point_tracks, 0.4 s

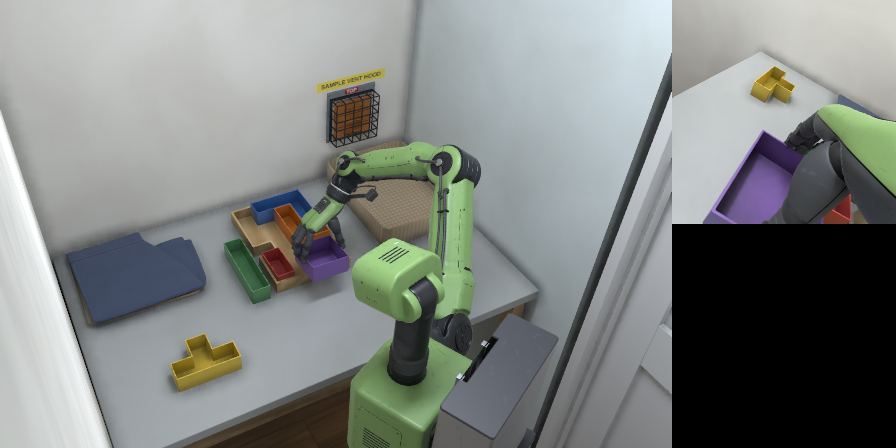R -36 67 1719, 2 85 53, -86 28 -43, 94, tips 16 -11 123, 21 99 126, 4 98 125, -13 97 122. Base. Camera 1305, 2 -76 -65
0: (319.0, 208.3, 1.655)
1: (340.3, 243.6, 1.743)
2: (299.8, 257.7, 1.695)
3: (0.016, -0.011, 0.123)
4: (0.021, 0.099, 0.126)
5: (0.004, 0.098, 0.125)
6: (-0.013, 0.097, 0.122)
base: (0.000, 0.000, 0.000)

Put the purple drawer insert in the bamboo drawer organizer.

0: (333.5, 189.5, 1.730)
1: (350.8, 225.1, 1.815)
2: (315.8, 234.7, 1.778)
3: (0.014, 0.033, 0.125)
4: (0.020, 0.077, 0.128)
5: (0.005, 0.084, 0.125)
6: (-0.012, 0.090, 0.122)
